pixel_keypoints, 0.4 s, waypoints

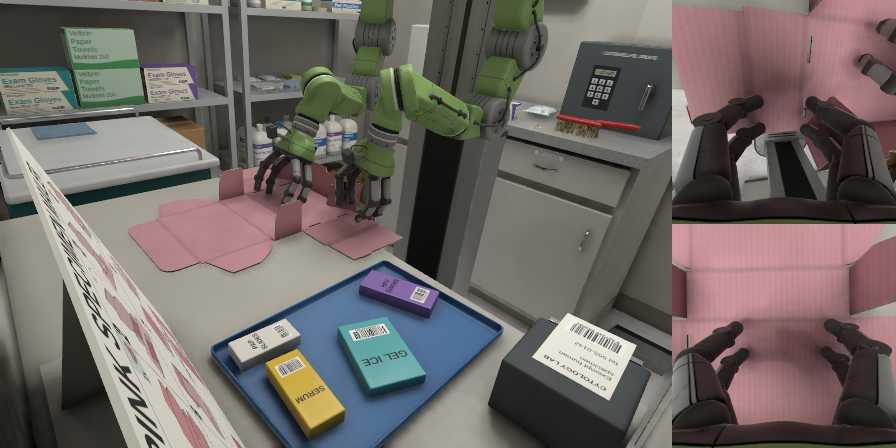R -133 -67 927, -40 91 11, -67 -37 64, 90, tips 18 -53 147, 18 53 147, -18 54 146, -18 -52 147. L 41 -36 860, -29 82 49, -63 -55 55, 46, tips 18 31 147, 18 -31 147, -18 -30 147, -18 29 146. Base. Camera 1279, 5 -89 -46

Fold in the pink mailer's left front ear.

R461392512456478511427452515i500500500m500497501r500497501 L527396539501459534519481540t500499499i500501500m500500500r500503500 B500500500
